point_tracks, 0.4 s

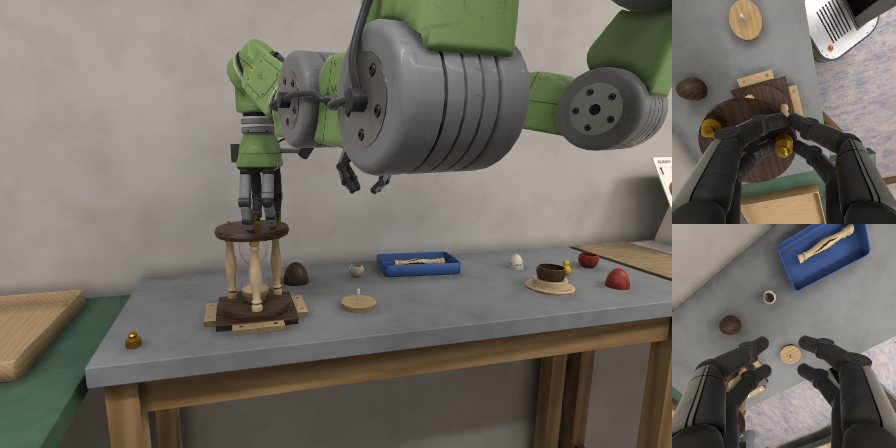R 64 -81 950, 0 98 19, 95 6 -31, 32, tips 19 -24 146, 18 24 146, -18 24 146, -18 -23 146. L -127 -4 767, 1 98 20, -5 20 -98, 0, tips 19 10 143, 18 -5 142, -18 -17 146, -18 17 146. Base. Camera 334, -1 -98 -20
0: (365.1, 128.4, 0.926)
1: (352.9, 184.9, 0.957)
2: (376.4, 185.7, 0.942)
3: (0.019, -0.024, 0.146)
4: (0.018, 0.024, 0.146)
5: (-0.018, 0.024, 0.146)
6: (-0.018, -0.023, 0.146)
10: (259.3, 151.2, 0.743)
11: (261.0, 222.1, 0.757)
12: (263.5, 219.9, 0.776)
13: (0.019, 0.010, 0.143)
14: (0.018, -0.005, 0.142)
15: (-0.018, -0.017, 0.146)
16: (-0.018, 0.017, 0.146)
base: (0.000, 0.000, 0.000)

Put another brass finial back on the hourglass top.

0: (365.3, 128.3, 0.927)
1: (353.0, 184.9, 0.958)
2: (376.6, 185.6, 0.942)
3: (0.019, -0.025, 0.146)
5: (-0.018, 0.023, 0.146)
10: (259.1, 151.7, 0.740)
11: (260.1, 222.8, 0.754)
12: (263.9, 220.6, 0.774)
13: (0.018, 0.009, 0.143)
14: (0.018, -0.004, 0.142)
15: (-0.018, -0.003, 0.141)
16: (-0.018, 0.004, 0.141)
